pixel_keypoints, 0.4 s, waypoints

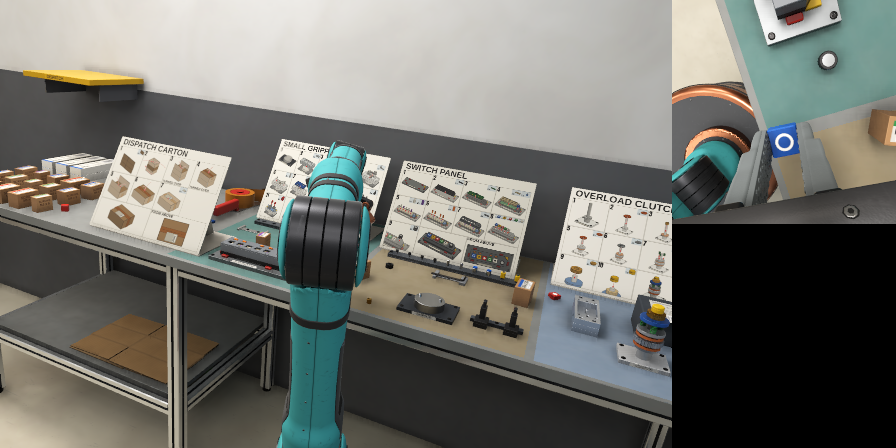R -36 49 1324, -26 88 40, 48 -24 85, 23. Base. Camera 601, 9 -94 -32

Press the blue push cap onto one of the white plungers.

R446440560434502565438499550 B500500500
